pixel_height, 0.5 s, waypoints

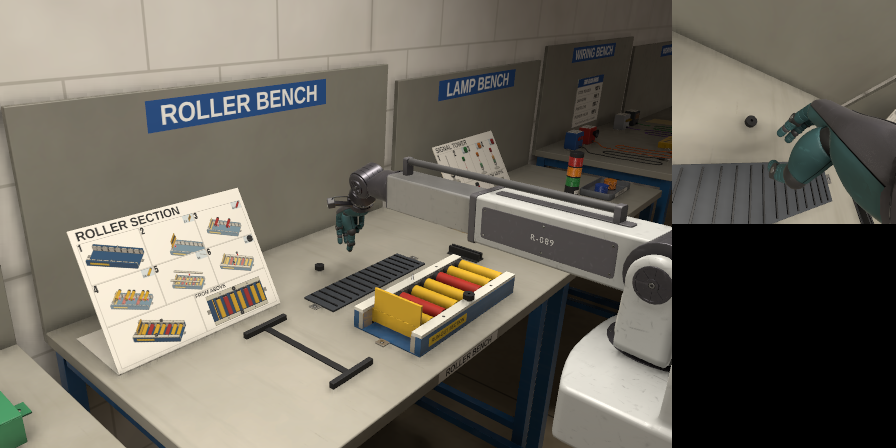R 34 601 1447, 1 100 0, -29 0 96, 38, tips 15 21 122, 24 74 123, 6 74 123, -8 31 78, -18 32 70. Base. Camera 704, 0 35 94, 100 -1 0

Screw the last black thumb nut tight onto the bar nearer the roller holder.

R319244075500440500501t500500500i500500500m500500500r500500499l500500501
